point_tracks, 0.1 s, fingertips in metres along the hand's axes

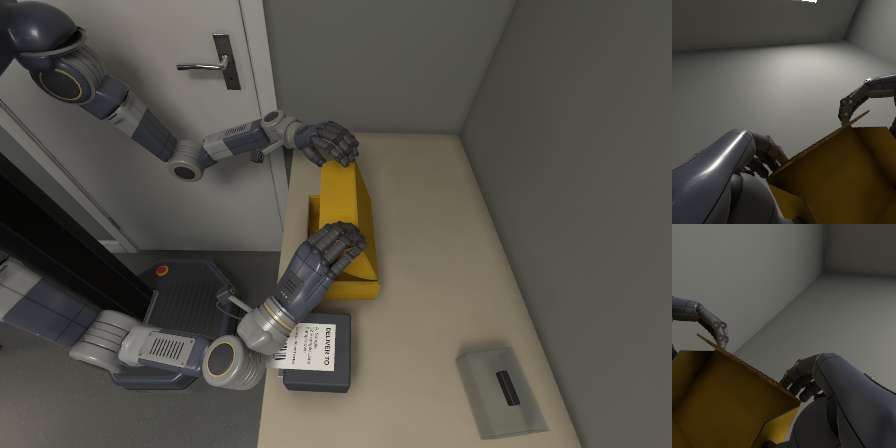R 12 41 510, 71 -28 65, 18 -82 -54, 60, tips 14 10 124, 22 85 125, 4 85 125, -12 84 121, -28 86 109. L 11 -116 626, 71 70 -7, -18 27 95, 60, tips 14 -10 124, 21 -85 125, 4 -85 126, -12 -84 121, -27 -86 109. Base. Camera 615, 3 -60 -80
0: (284.7, 274.6, 0.432)
1: (337.9, 264.8, 0.532)
2: (347.0, 228.2, 0.488)
3 thumb: (0.014, 0.010, 0.124)
4 index: (0.022, 0.085, 0.125)
5 middle: (0.004, 0.085, 0.125)
6 ring: (-0.012, 0.084, 0.121)
7 little: (-0.028, 0.086, 0.109)
10: (300.1, 128.5, 0.634)
11: (336.7, 175.7, 0.664)
12: (344.3, 158.6, 0.589)
13 thumb: (0.014, -0.010, 0.124)
14 index: (0.021, -0.085, 0.125)
15 middle: (0.004, -0.085, 0.126)
16 ring: (-0.012, -0.084, 0.121)
17 little: (-0.027, -0.086, 0.109)
base: (0.000, 0.000, 0.000)

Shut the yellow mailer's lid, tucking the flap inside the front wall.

0: (271.2, 282.5, 0.448)
1: (327.6, 268.4, 0.543)
2: (332.2, 234.6, 0.501)
3 thumb: (0.017, 0.010, 0.124)
4 index: (0.021, 0.080, 0.125)
5 middle: (0.004, 0.083, 0.125)
10: (290.4, 136.6, 0.653)
11: (328.4, 180.5, 0.676)
12: (332.3, 164.4, 0.603)
13 thumb: (0.017, -0.010, 0.124)
14 index: (0.021, -0.080, 0.125)
15 middle: (0.004, -0.083, 0.125)
17 little: (-0.027, -0.086, 0.110)
